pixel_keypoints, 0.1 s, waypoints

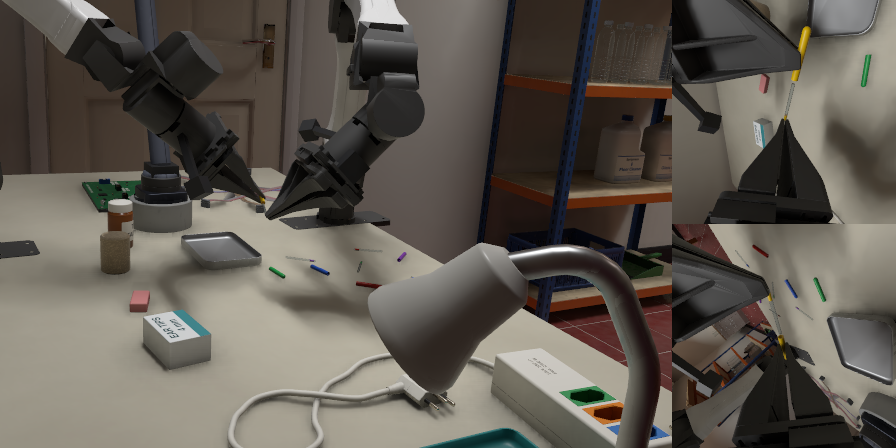R -106 -39 941, 61 50 61, -71 70 13, 5. L -77 -16 886, -71 70 -6, 63 67 38, 2. Camera 339, 7 -96 -27

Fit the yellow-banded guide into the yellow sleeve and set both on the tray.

R355378502425447503416462502 L505379502442485502434472504
